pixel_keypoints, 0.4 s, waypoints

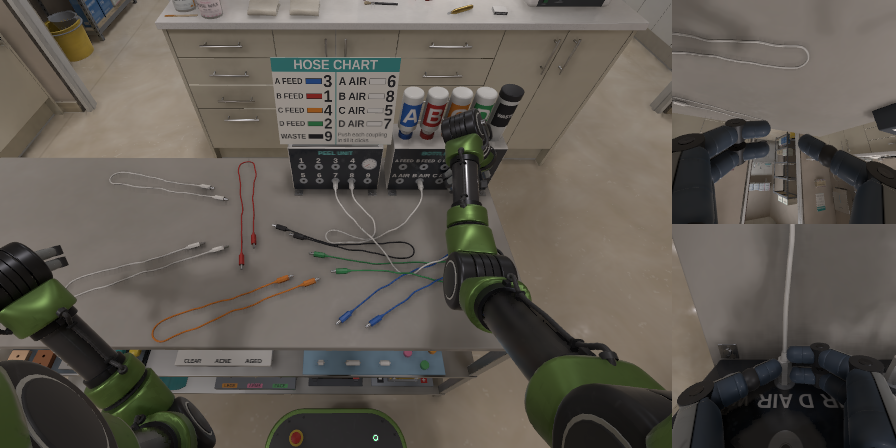R 349 -100 909, 0 51 86, -100 8 -5, 5, tips 0 -11 126, 12 11 130, -12 12 130. L -583 74 629, -32 -9 94, -91 30 -28, 27, tips 0 22 129, 12 -21 131, -12 -21 131. Base. Head 0 54. Camera 1565, 0 -58 -82

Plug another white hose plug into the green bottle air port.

R639398493630442494617443493t500490503i500509501m500508501 L159578499185562498216549500t500500500i500499500m500499500 B500500500 E501500
